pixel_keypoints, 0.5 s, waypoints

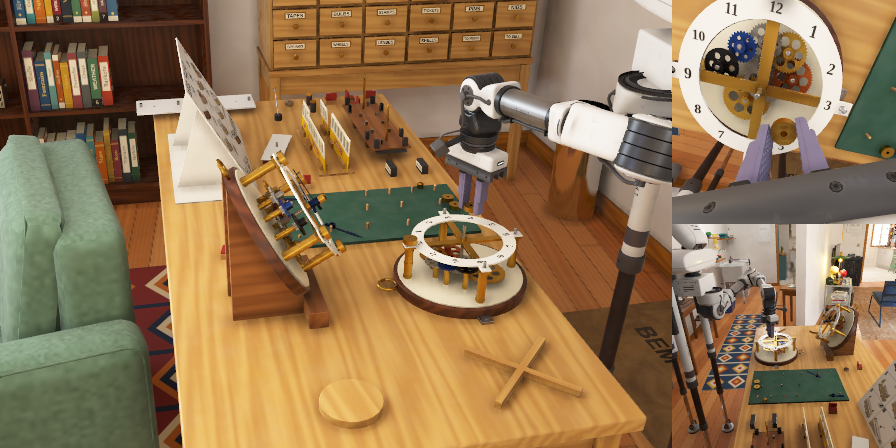R 257 -36 1553, -2 88 48, -64 -38 67, 26. Base. Camera 848, 2 -88 -48

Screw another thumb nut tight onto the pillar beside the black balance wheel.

R653408425651501437640500418 B500500500
